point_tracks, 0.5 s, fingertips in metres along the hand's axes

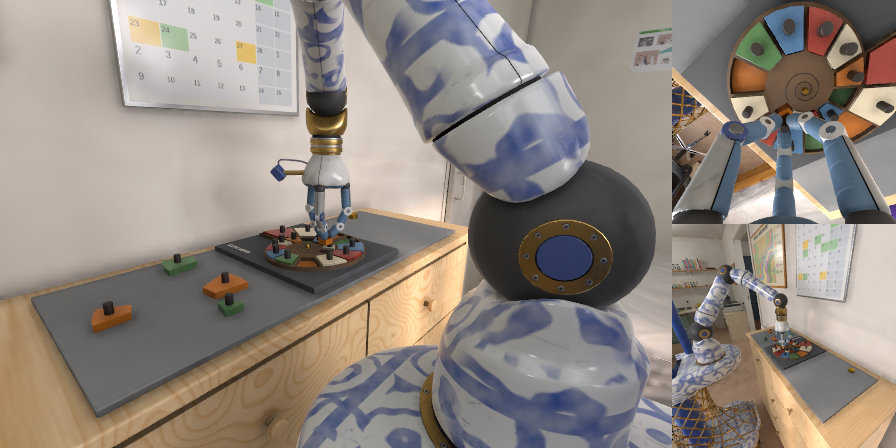R -21 13 670, -2 96 27, 26 -25 93, 7, tips 0 -11 147, 10 6 147, -10 6 147. Base. Camera 266, 2 -96 -27
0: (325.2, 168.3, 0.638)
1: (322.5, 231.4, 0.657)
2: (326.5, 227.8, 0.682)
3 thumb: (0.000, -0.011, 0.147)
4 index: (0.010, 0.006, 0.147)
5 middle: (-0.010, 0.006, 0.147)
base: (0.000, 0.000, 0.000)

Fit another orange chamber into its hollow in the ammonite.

0: (325.9, 174.5, 0.641)
1: (323.8, 236.6, 0.664)
2: (326.8, 233.7, 0.682)
3 thumb: (0.000, -0.004, 0.144)
4 index: (0.002, 0.001, 0.143)
5 middle: (-0.001, 0.000, 0.142)
